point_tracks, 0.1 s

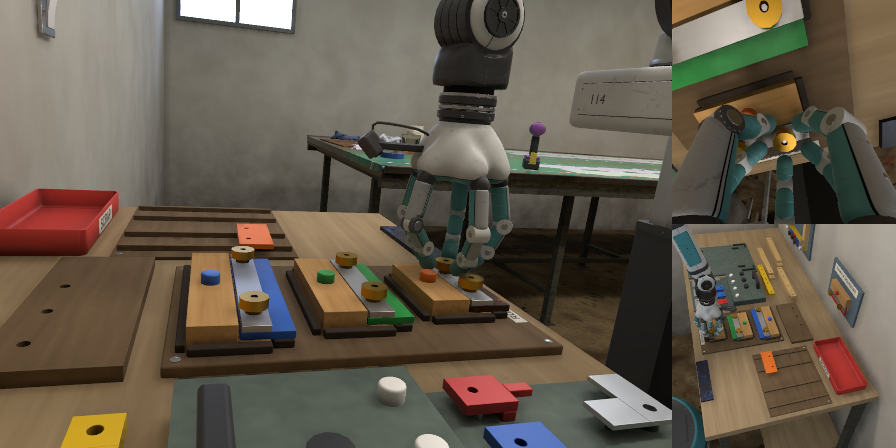R 126 36 565, -8 97 23, 83 -7 55, 37, tips 0 -27 146, 26 -8 147, 16 22 147, -15 22 146, -25 -8 147. Base. Camera 195, 8 -97 -23
0: (459.8, 148.3, 0.537)
1: (427.2, 256.9, 0.549)
2: (462.9, 251.8, 0.581)
3: (0.000, -0.027, 0.146)
4: (0.026, -0.008, 0.147)
5: (0.016, 0.022, 0.147)
6: (-0.015, 0.022, 0.146)
7: (-0.025, -0.008, 0.147)
base: (0.000, 0.000, 0.000)

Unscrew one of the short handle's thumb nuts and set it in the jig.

0: (460.2, 150.9, 0.538)
1: (427.5, 259.2, 0.550)
2: (462.9, 254.1, 0.582)
4: (0.025, -0.009, 0.147)
5: (0.016, 0.021, 0.147)
6: (-0.015, 0.022, 0.147)
